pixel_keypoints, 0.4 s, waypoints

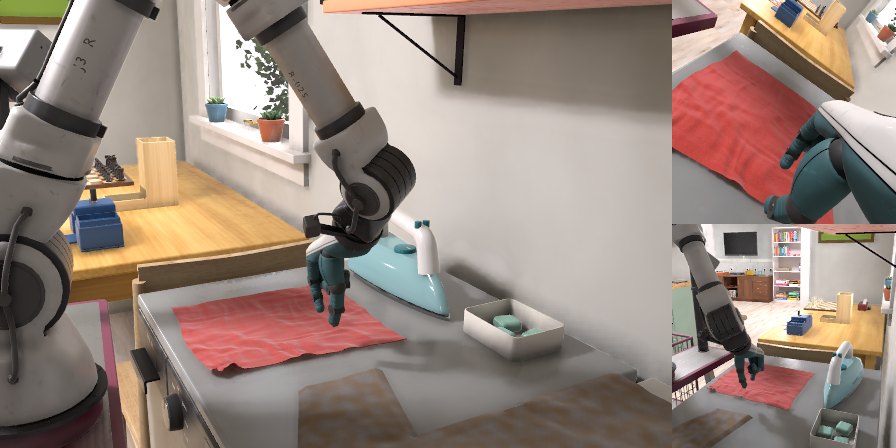R -13 122 911, -1 96 28, -41 -26 87, 19, tips 15 23 124, 15 71 125, 6 44 74, -10 40 66. Camera 1288, 1 -96 -27

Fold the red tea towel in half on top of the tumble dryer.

R469541536475666534464649536t500500500i500500500m500500500r500500500
